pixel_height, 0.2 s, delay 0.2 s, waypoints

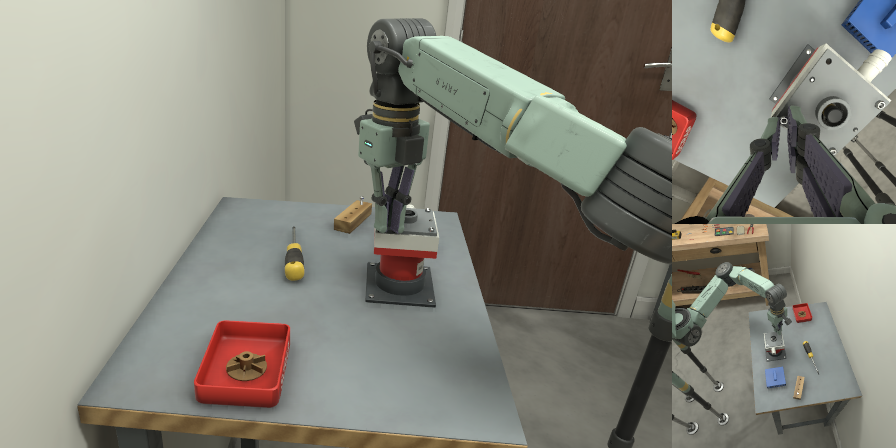R 89 335 729, 0 100 0, 86 0 52, 8. Base. Camera 473, 2 43 90, 100 -4 0

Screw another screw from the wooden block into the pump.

R381218138500612500498 B500500500
